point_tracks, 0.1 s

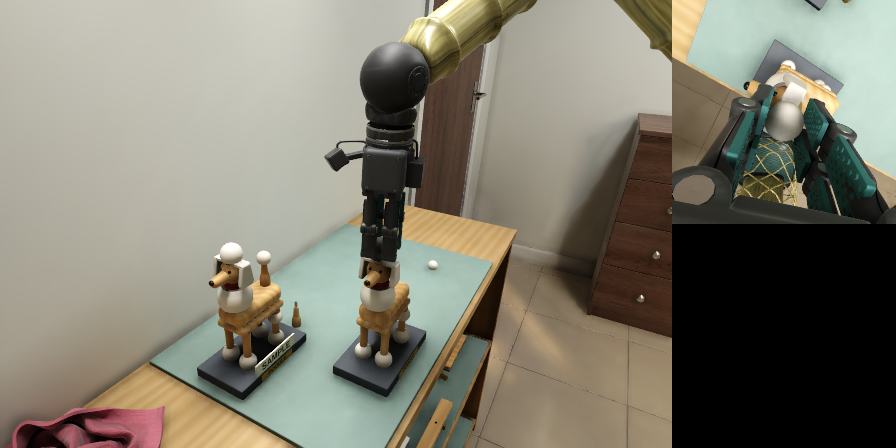R 68 26 662, -2 91 42, 28 -40 87, 30. Camera 549, 2 -91 -42
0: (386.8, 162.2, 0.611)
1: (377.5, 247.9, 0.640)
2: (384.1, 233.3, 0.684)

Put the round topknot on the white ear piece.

0: (385.8, 166.4, 0.614)
1: (379.1, 247.0, 0.656)
2: (381.7, 241.1, 0.673)
